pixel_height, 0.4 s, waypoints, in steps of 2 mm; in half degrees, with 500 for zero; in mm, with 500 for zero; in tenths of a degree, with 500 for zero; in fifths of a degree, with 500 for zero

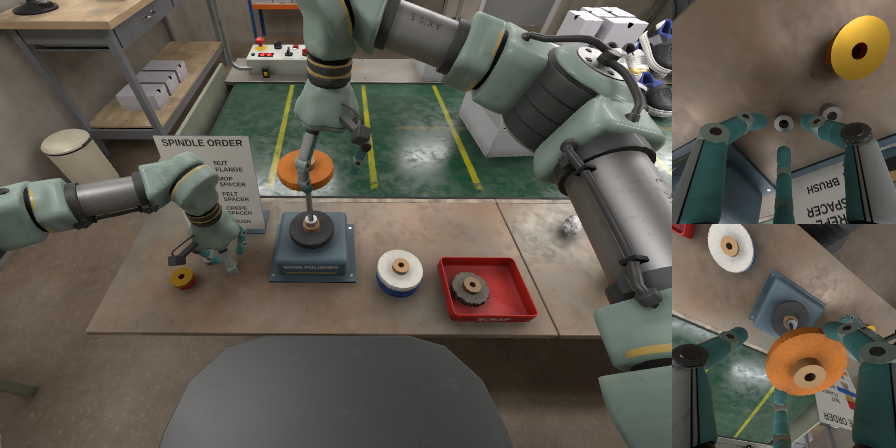R -21 328 406, -8 100 0, -100 -8 -1, 98, tips 0 -54 147, 53 25 146, -53 25 146. L -242 562 362, 1 100 0, -100 1 0, 44, tips 0 30 147, 26 -15 147, -26 -15 147. Base. Head 0 50. Camera 1384, 0 77 64, 100 0 0

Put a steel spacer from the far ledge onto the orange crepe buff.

R323171521500500500485t500500500i486497500m514497500 L228258411t500500499i500500500m500500500 B500500500 E500499
